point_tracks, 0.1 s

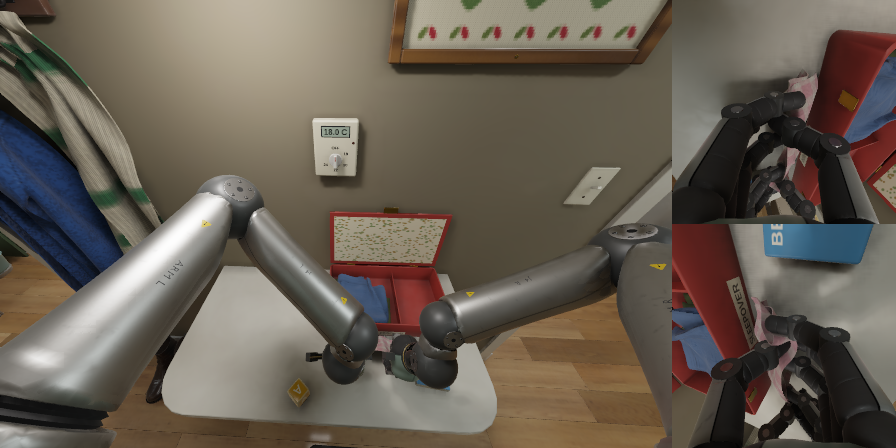R 155 351 605, -8 45 89, -6 89 -46, 0, tips 0 -3 142, 23 -7 139, 0 12 147, -23 -2 142. L 41 349 608, 12 46 88, 2 -89 46, 0, tips 0 -6 138, 23 10 139, 0 -16 150, -23 2 144. Base. Camera 717, 0 -77 -64
0: (408.9, 356.5, 0.498)
1: (392.3, 348.9, 0.609)
2: (392.7, 357.5, 0.600)
3: (0.000, -0.003, 0.142)
4: (0.023, -0.007, 0.139)
5: (0.000, 0.012, 0.147)
6: (-0.023, -0.002, 0.142)
10: (346.9, 354.0, 0.502)
11: (349.9, 347.4, 0.613)
12: (350.0, 355.8, 0.603)
13: (0.000, -0.006, 0.138)
14: (0.023, 0.010, 0.139)
15: (0.000, -0.016, 0.150)
16: (-0.023, 0.002, 0.144)
base: (0.000, 0.000, 0.000)

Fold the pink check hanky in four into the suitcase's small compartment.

0: (410.2, 364.2, 0.493)
1: (393.1, 354.0, 0.606)
2: (393.4, 362.6, 0.597)
3: (0.000, 0.019, 0.127)
4: (0.023, -0.008, 0.139)
5: (0.000, -0.009, 0.138)
6: (-0.023, -0.008, 0.139)
10: (345.7, 361.6, 0.498)
11: (349.2, 352.3, 0.610)
12: (349.3, 360.9, 0.601)
13: (0.000, -0.020, 0.128)
14: (0.023, 0.009, 0.139)
15: (0.000, 0.012, 0.137)
16: (-0.023, 0.011, 0.139)
